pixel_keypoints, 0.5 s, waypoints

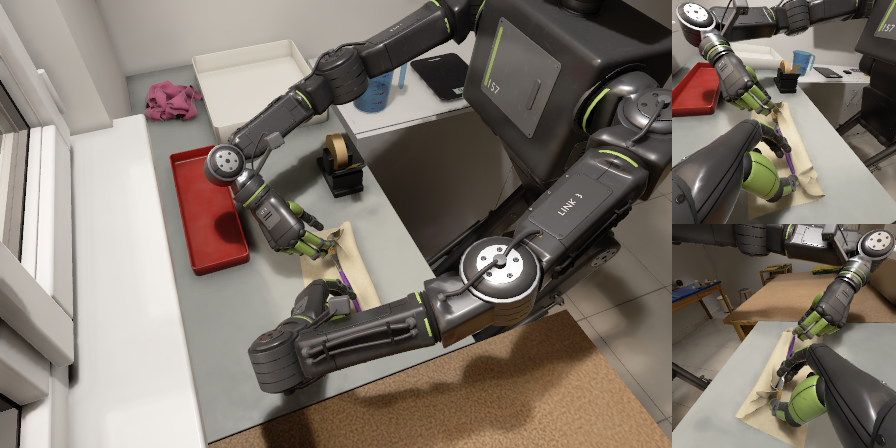R -28 23 882, 65 29 70, 31 74 -59, 33, tips 15 23 124, 24 71 125, 6 71 125, -10 40 65, -21 39 59. L 27 145 782, 65 29 70, 35 71 -61, 32, tips 15 -23 125, 24 -70 126, 7 -70 125, -10 -41 65, -22 -39 59. Base. Camera 743, 1 -64 -77

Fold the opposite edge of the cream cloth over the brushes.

R451465496476499506483526510t500499500i500499500m500501500r500500500l501499499 L478596478513652496503618492t500500500i500500500m500500500r500500502l501500499 B500500500
